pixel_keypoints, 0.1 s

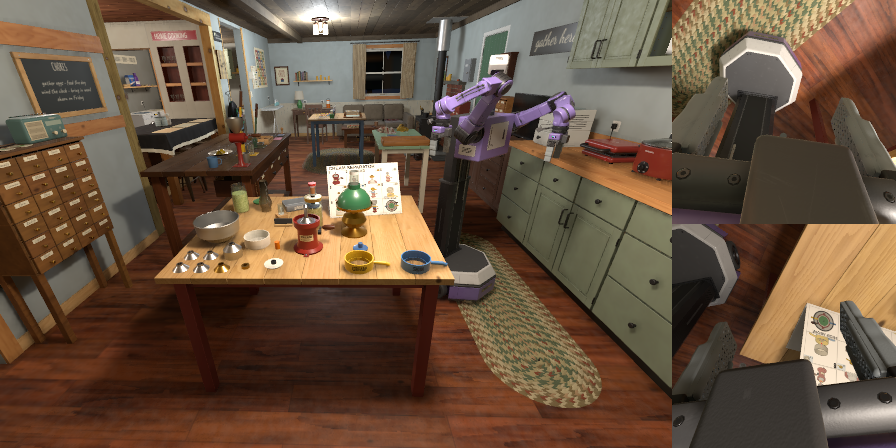R 513 -361 1540, 2 90 44, -80 27 -53, 94. L 1101 -340 1580, 2 90 43, -80 28 -53, 94. Base. Camera 730, -2 -90 -43

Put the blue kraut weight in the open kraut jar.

R605353501609388501594393501 L720363501709402501718397501 B564498456
